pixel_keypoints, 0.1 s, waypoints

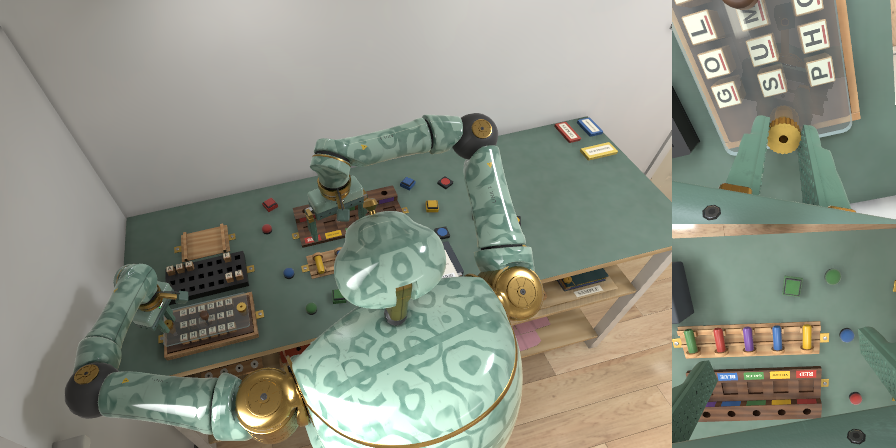R 6 4 1058, 6 63 77, -91 36 -22, 110. L -443 261 1205, 6 63 78, -24 76 -60, 23. Base. Camera 1140, -6 -63 -77

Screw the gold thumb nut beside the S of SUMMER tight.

R498448500 L315613500327654503336638497 B500500500
